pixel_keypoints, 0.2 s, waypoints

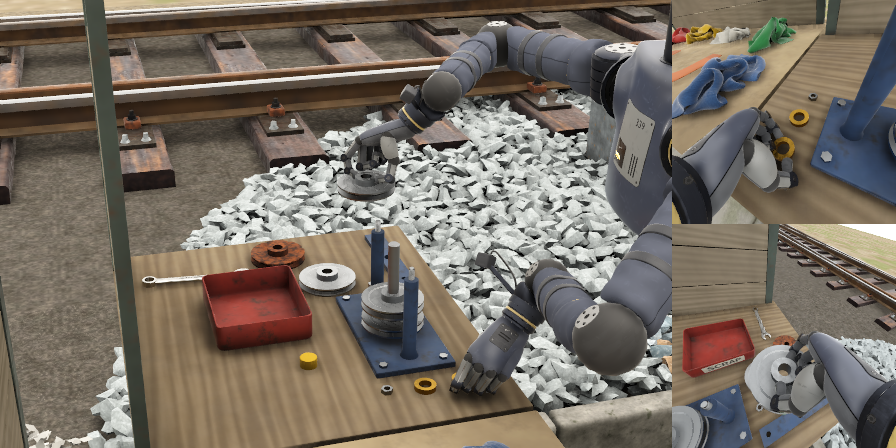R 58 -77 1880, -21 98 4, -86 -20 46, 21, tips 17 23 108, 17 73 108, 6 45 62, -10 43 56, -22 42 51. L 205 263 1636, -37 72 58, 50 -37 78, 19, tips 17 -22 106, 17 -69 107, 6 -44 73, -10 -40 65, -21 -39 58. Base. Camera 929, -1 -91 -42

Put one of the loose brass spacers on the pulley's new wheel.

R544342499536437501524433497t504532481i507466478m500500501r500500500l500500500 L657665500626731496620741504t500494499i501506498m500500497r500500497l501499498 B500500500
